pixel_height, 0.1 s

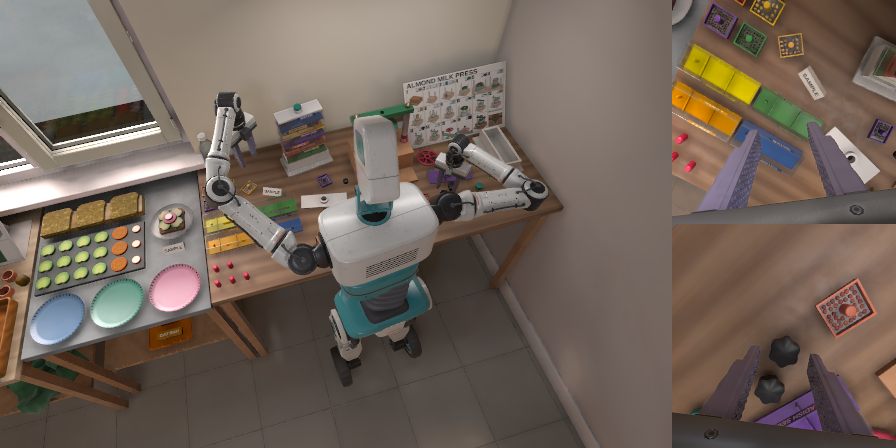R 383 1332 1019, 0 100 1, -83 0 56, 54. L -384 1083 1000, 0 100 0, 57 0 82, 53. Base. Camera 1391, -5 84 54, 100 5 0

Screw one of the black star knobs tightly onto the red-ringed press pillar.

R444191040499500499500 B500500500
